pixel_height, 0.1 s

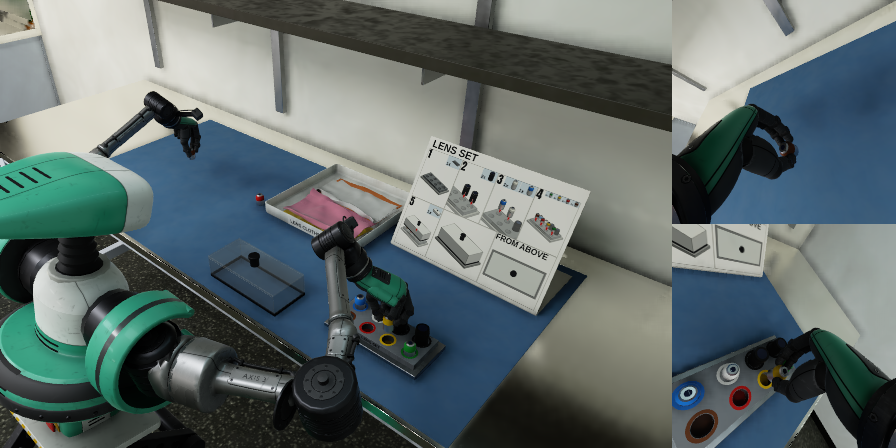R 105 815 882, 4 100 1, 99 -4 -16, 17, tips 15 30 124, 24 62 125, 6 63 125, -10 43 56, -22 42 51. L -443 787 1590, 0 100 5, -23 5 -97, 16, tips 15 -30 124, 24 -60 125, 6 -63 125, -10 -43 56, -22 -42 51. Base. Camera 906, 0 55 83, 100 0 0

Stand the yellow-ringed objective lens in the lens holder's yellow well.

R388321078500500500485t501511497i499495499m500494498r500500500l500500500 L190149119500500500485t501489497i499507498m500504499r500500500l501501501 B500500500
